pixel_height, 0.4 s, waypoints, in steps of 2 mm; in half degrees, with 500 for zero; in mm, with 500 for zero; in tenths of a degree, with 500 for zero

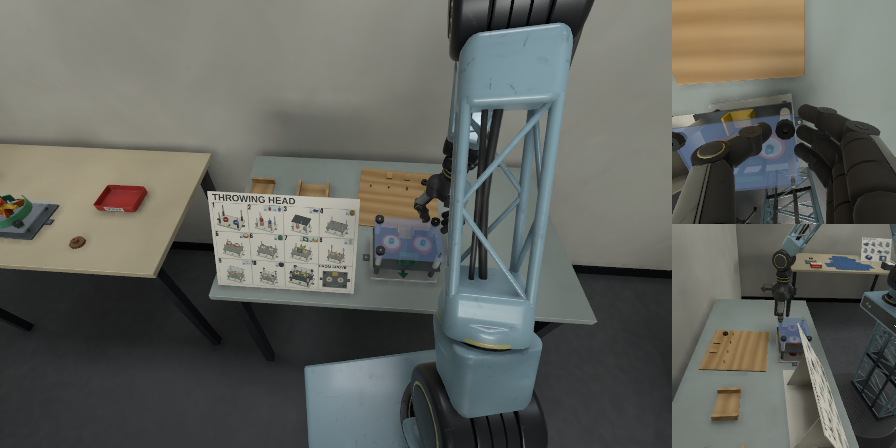R 303 740 603, 0 100 -1, 97 0 -25, 33, tips 0 -29 176, 30 27 178, 0 27 178, -30 27 178. Base. Camera 1714, 0 79 62, 100 0 0

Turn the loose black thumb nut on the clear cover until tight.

R436218487500404501501t500500500i500500500m500500500r500499500 B500500499
